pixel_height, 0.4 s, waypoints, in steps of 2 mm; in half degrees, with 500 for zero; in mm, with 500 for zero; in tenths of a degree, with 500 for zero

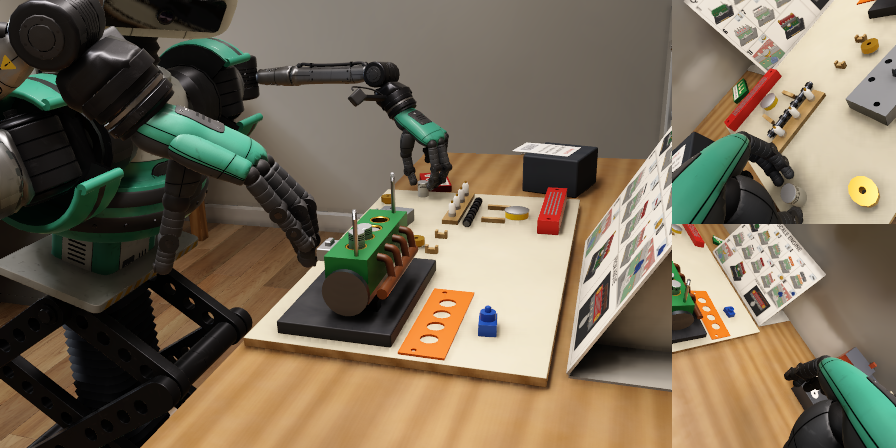R -99 228 583, 1 100 0, 99 -1 16, 96, tips 15 -12 123, 21 106 124, 4 106 125, -13 107 122, -28 104 102. L 145 411 1377, 0 100 0, -76 0 65, 29, tips 15 -25 124, 23 -69 125, 6 -69 125, -10 -40 66, -22 -39 59. Base. Camera 1256, -2 34 94, 100 6 0

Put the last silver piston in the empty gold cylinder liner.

R233252514t500500500 L422180422500500500491t500495500i500505500m500504500r500500500l501500499 B500500500
